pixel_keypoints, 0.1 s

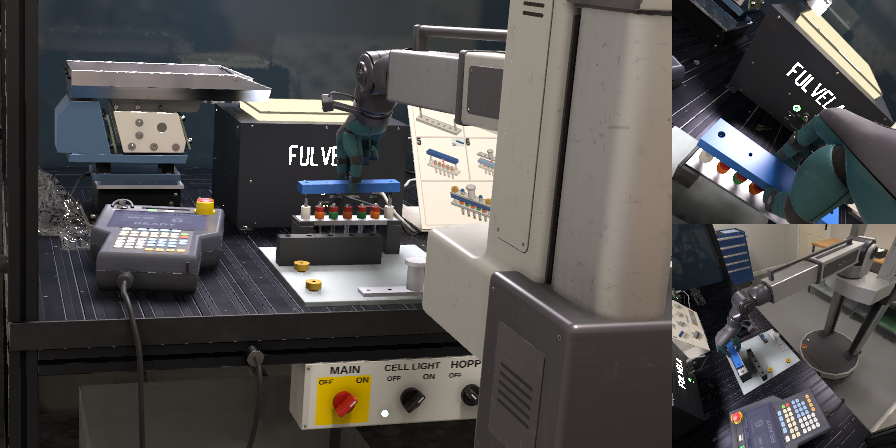R 23 -72 1913, -5 97 23, -25 -24 94, 25, tips 15 26 122, 23 65 123, 6 66 123, -8 29 64, -17 31 56. Base. Camera 509, 6 -97 -23

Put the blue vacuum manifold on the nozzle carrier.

R515336501514443505509438497t503523492i498488497m499491496r500500499l501500500
